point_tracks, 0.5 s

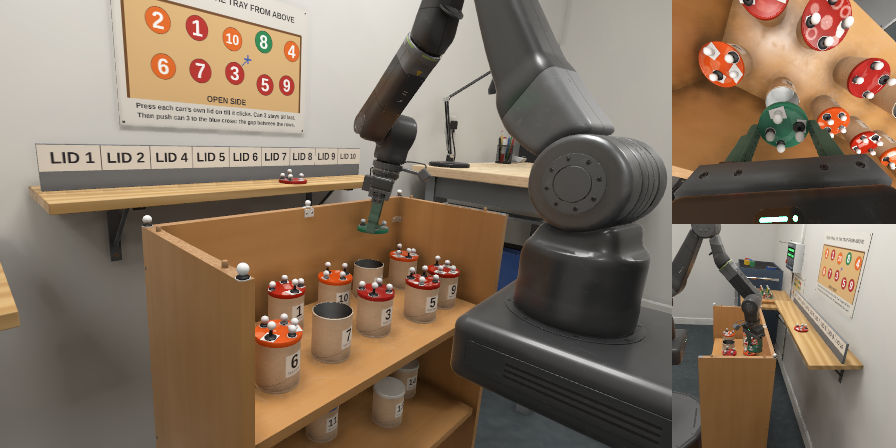R 88 2 937, -21 95 25, -19 20 -96, 70. Base. Camera 390, 4 -97 -22
0: (384.0, 175.0, 0.908)
1: (373.6, 220.1, 0.980)
2: (369.7, 227.9, 0.894)
base: (0.000, 0.000, 0.000)

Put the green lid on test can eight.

0: (380.6, 191.4, 0.918)
1: (370.4, 234.9, 0.989)
2: (366.4, 243.8, 0.906)
